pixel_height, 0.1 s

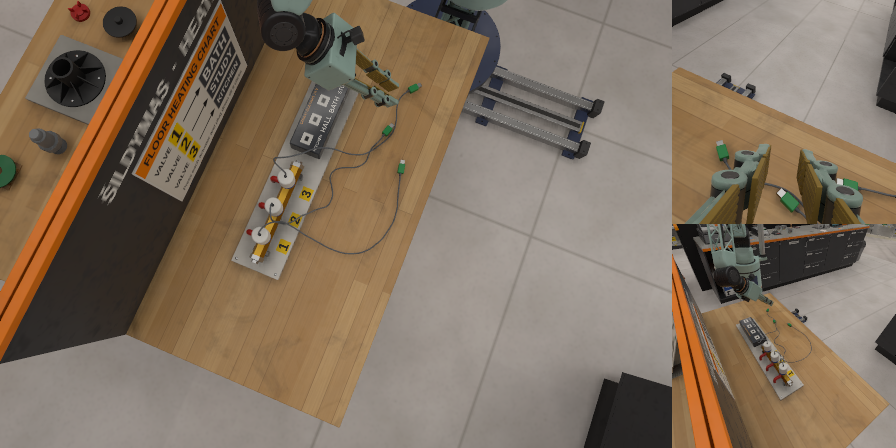R 129 941 475, 69 72 -8, -6 -4 -100, 32. Camera 1119, 0 99 15, 100 0 0

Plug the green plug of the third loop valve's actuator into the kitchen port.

R395086157503480501500
